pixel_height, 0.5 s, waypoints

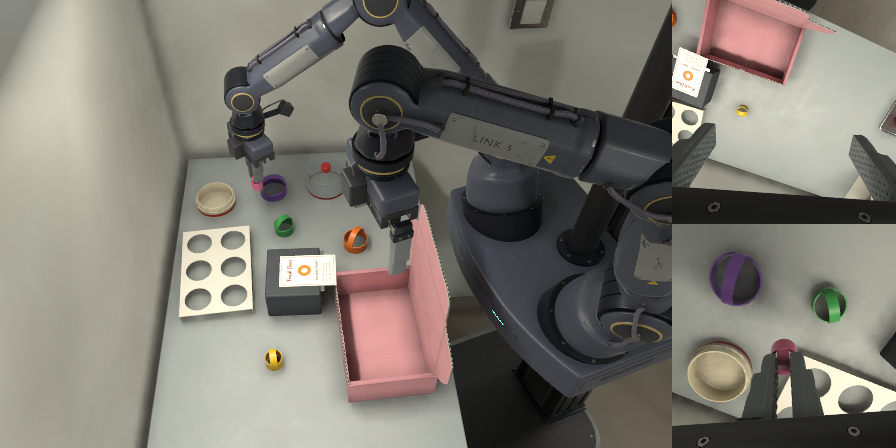R -186 942 942, 0 100 0, 58 -1 -81, 10. L 46 609 505, 0 100 0, 35 0 -94, 110. Base. Camera 1085, -1 76 65, 100 1 0

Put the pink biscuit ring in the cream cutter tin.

R218178096500500501490 L377229476 B500500500
